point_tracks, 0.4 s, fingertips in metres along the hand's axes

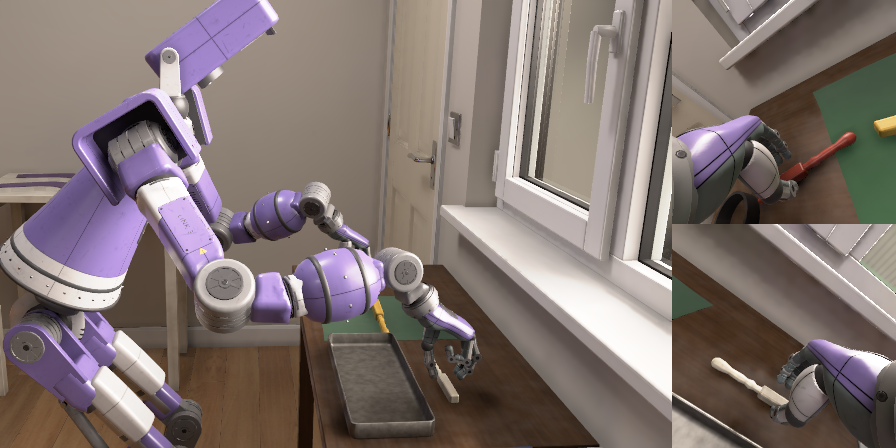R 198 261 1226, -4 97 25, 99 0 13, 32, tips 15 23 124, 24 70 126, 7 70 125, -10 40 66. L 43 126 1736, -3 97 25, -90 8 -42, 32, tips 15 -24 124, 24 -70 125, 6 -70 125, -10 -40 66. Base. Camera 584, 3 -97 -25
0: (450.9, 306.1, 1.197)
1: (431.7, 369.6, 1.223)
2: (459.7, 368.9, 1.229)
3 thumb: (0.015, 0.023, 0.124)
4 index: (0.024, 0.070, 0.126)
5 middle: (0.007, 0.070, 0.125)
6 ring: (-0.010, 0.040, 0.066)
10: (354.1, 227.2, 1.706)
11: (342.9, 274.1, 1.725)
12: (361.2, 271.9, 1.747)
13 thumb: (0.015, -0.024, 0.124)
14 index: (0.024, -0.070, 0.125)
15 middle: (0.006, -0.070, 0.125)
16 ring: (-0.010, -0.040, 0.066)
base: (0.000, 0.000, 0.000)

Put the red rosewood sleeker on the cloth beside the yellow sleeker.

0: (450.3, 314.8, 1.200)
1: (431.1, 378.0, 1.226)
2: (459.3, 377.2, 1.232)
10: (353.8, 233.3, 1.710)
11: (342.7, 280.1, 1.729)
12: (360.8, 277.8, 1.751)
14 index: (0.024, -0.070, 0.126)
15 middle: (0.006, -0.071, 0.126)
16 ring: (-0.010, -0.040, 0.065)
